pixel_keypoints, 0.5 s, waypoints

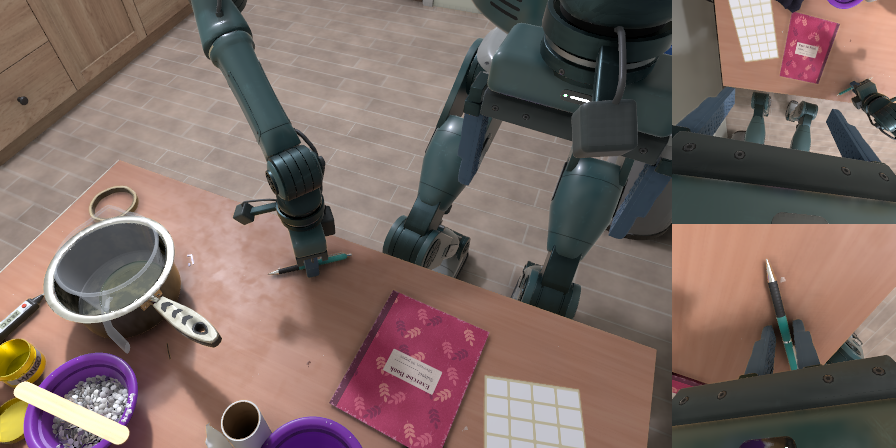R -42 64 811, 6 63 77, -24 -74 63, 22. L 164 -26 389, 6 63 78, -86 -37 37, 110. Camera 680, -6 -63 -78

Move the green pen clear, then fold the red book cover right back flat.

R464485498474565504471545493 L755250500
